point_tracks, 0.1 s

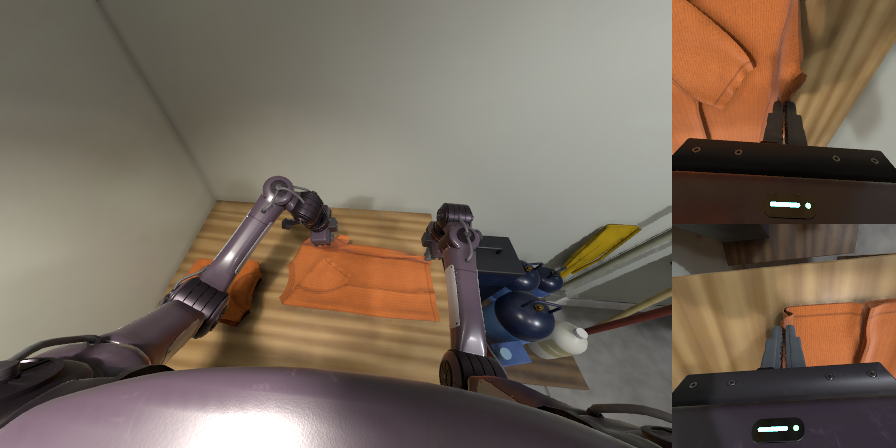R 309 108 750, 0 61 79, -9 79 -61, 3. L -18 42 734, 26 39 89, 2 -92 40, 3. Base. Head 5 52. Camera 1153, 0 -61 -79
0: (440.4, 234.8, 0.655)
1: (426.6, 252.2, 0.757)
2: (427.8, 258.3, 0.743)
10: (317.7, 221.3, 0.628)
11: (329.7, 232.5, 0.739)
12: (329.5, 239.0, 0.730)
base: (0.000, 0.000, 0.000)
head: (0.088, 0.907)

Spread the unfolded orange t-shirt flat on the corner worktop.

0: (441.6, 237.8, 0.647)
1: (427.5, 255.3, 0.748)
2: (428.6, 260.8, 0.736)
10: (316.3, 229.7, 0.607)
11: (328.8, 240.2, 0.717)
12: (328.6, 246.2, 0.710)
head: (0.090, 0.907)
